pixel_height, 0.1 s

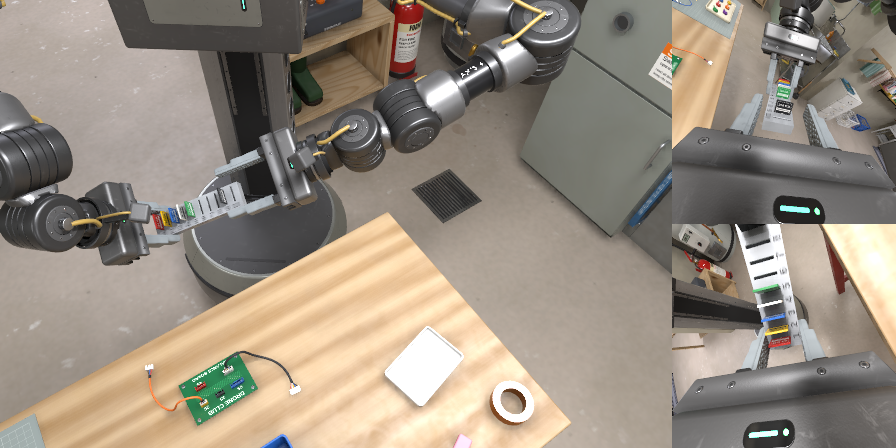R -269 679 465, 44 75 49, 33 38 -87, 39. L -158 615 483, -93 30 -22, -33 -40 86, 58. Camera 790, 0 82 57, 100 0 0

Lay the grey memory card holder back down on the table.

R165224111500500500490 L232191173508510477500
